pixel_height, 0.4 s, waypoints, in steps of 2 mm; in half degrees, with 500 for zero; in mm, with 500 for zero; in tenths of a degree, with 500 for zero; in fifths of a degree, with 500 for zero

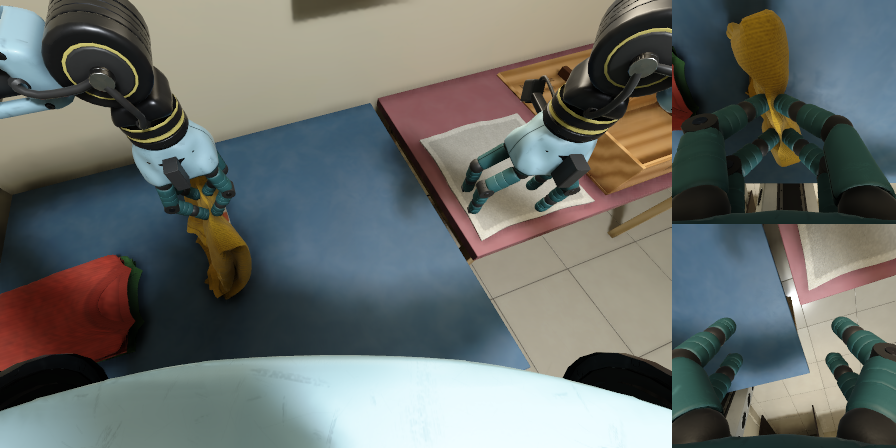R 244 358 240, 0 100 0, 100 0 4, 81, tips 19 -48 131, 19 48 131, -19 48 131, -19 -48 131. L -182 361 234, 0 100 1, 94 -1 34, 0, tips 19 -2 129, 19 -18 129, -19 -11 131, -19 5 132. Base. Head 0 62. Camera 1309, 0 88 47, 100 0 0

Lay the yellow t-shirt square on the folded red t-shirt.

R505193476500500500501t500500500i500500500m500500500r500500500 L178194488500500500499t500473479i500542470m500545461r500457459 B500500500
